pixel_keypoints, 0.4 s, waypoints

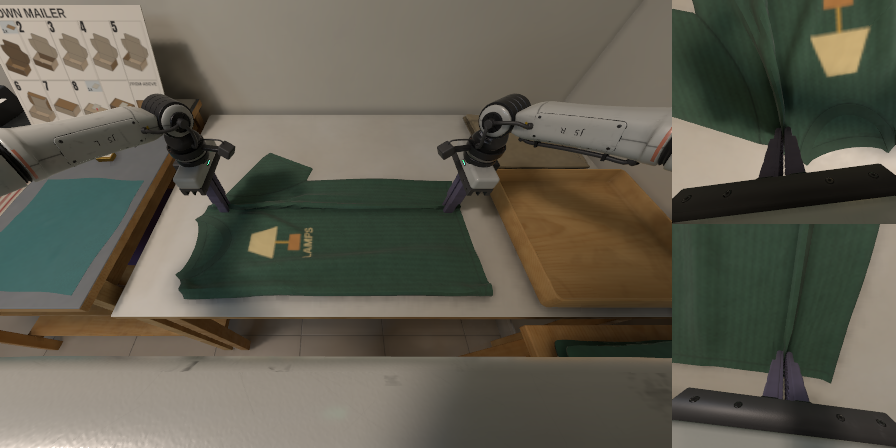R 298 -47 648, 0 56 83, 0 -83 56, 4. L -296 -48 649, 0 55 83, 0 83 -55, 4. Base. Head 0 56. Camera 1306, 0 -56 -83

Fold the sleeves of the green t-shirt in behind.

R632424498613481494610467501 L368424498387477500388469494 B500500500 E500499
